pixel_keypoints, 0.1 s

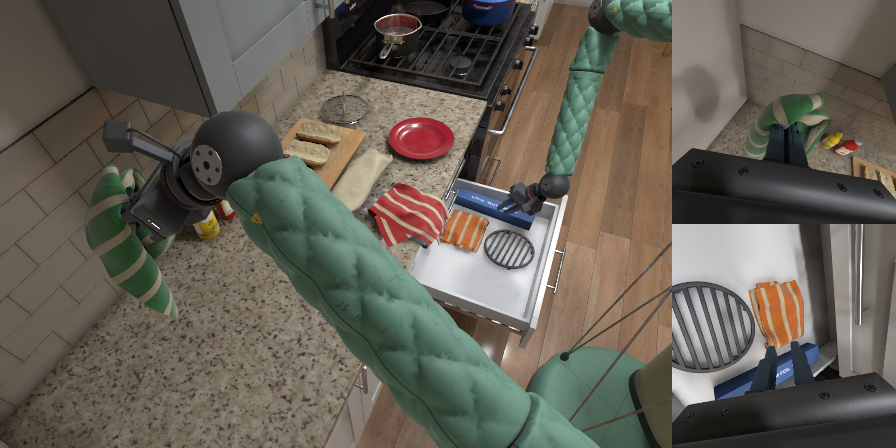R 594 -51 1541, -45 34 82, -77 -62 -16, 20. L -257 -18 545, -78 23 59, 23 -76 61, 4. Base. Camera 1366, -8 -64 -76

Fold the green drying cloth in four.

R693455495671483496659468494 L351437500300468497293485502 B500500500
